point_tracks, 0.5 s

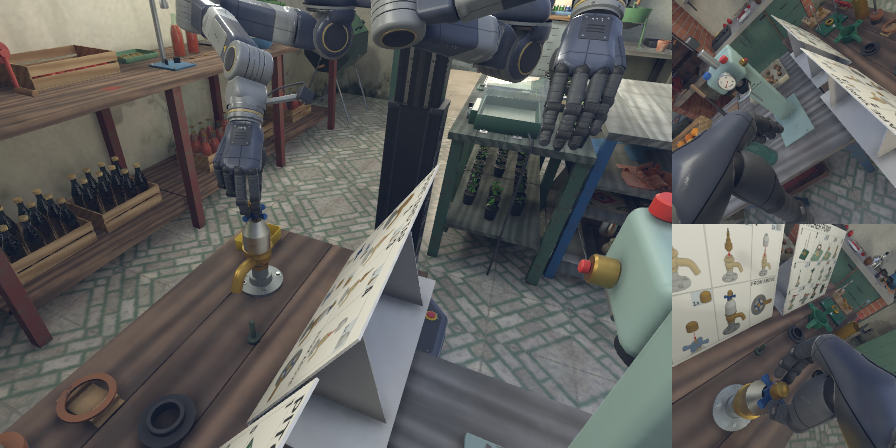R -147 -39 681, -3 82 57, -3 57 -82, 27, tips 15 26 124, 24 67 125, 7 68 126, -10 41 65, -22 40 59. L 301 -140 534, -3 83 56, 41 -50 76, 96, tips 15 12 123, 21 -106 124, 4 -106 125, -13 -107 122, -28 -104 102. Base. Camera 546, 4 -83 -56
0: (246.6, 137.7, 0.613)
1: (255.7, 194.7, 0.701)
2: (250.3, 208.3, 0.662)
3: (0.015, 0.026, 0.124)
4: (0.024, 0.067, 0.125)
5: (0.007, 0.068, 0.126)
6: (-0.010, 0.041, 0.065)
7: (-0.022, 0.040, 0.059)
10: (583.3, 27.9, 0.466)
11: (548.1, 111.7, 0.578)
12: (550.1, 136.6, 0.489)
13: (0.015, 0.012, 0.123)
14: (0.021, -0.106, 0.124)
15: (0.004, -0.106, 0.125)
16: (-0.013, -0.107, 0.122)
17: (-0.028, -0.104, 0.102)
base: (0.000, 0.000, 0.000)

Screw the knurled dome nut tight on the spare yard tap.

0: (245.6, 137.6, 0.612)
1: (245.9, 196.0, 0.695)
2: (258.8, 207.0, 0.665)
3: (0.015, 0.025, 0.124)
4: (0.024, 0.068, 0.125)
6: (-0.010, 0.040, 0.065)
10: (583.4, 28.0, 0.466)
11: (548.3, 111.8, 0.578)
12: (550.3, 136.8, 0.489)
